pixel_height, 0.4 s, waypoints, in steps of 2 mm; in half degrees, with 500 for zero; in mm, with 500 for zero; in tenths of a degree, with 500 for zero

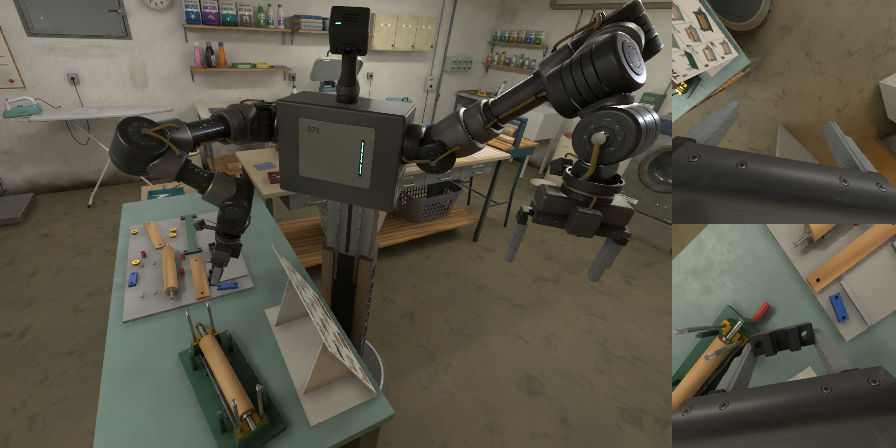R -320 646 762, -31 95 0, -4 -1 100, 71. L 363 311 419, 0 100 0, 94 0 -35, 110. Base. Camera 1668, 2 52 85, 100 -5 0

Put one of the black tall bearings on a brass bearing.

R219281526499441499487 L551261679 B501500501
